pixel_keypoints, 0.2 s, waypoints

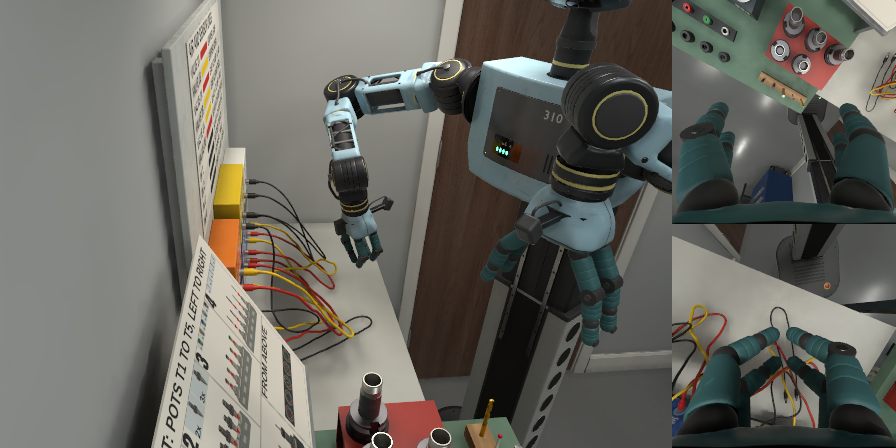R 62 76 1147, 15 80 58, 48 45 -75, 6, tips 19 -12 130, 19 10 130, -19 11 130, -19 -10 130. L 239 81 574, -5 87 50, -60 -42 68, 112, tips 19 66 131, 19 -66 131, -19 -66 131, -19 66 131. Base. Camera 1646, 5 -87 -49

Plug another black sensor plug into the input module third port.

R524523541530576539535582545t500502501i500498500m500498500r500502500 L736465500 B500500500
